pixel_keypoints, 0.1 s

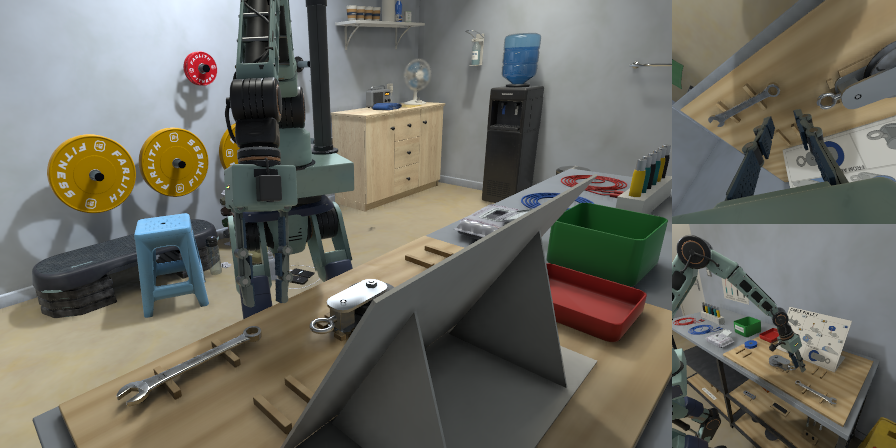R -105 97 645, 5 100 -1, 90 -4 44, 37. Base. Camera 424, -4 -94 -35

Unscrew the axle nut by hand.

R439470514425590533463586496 B500500500
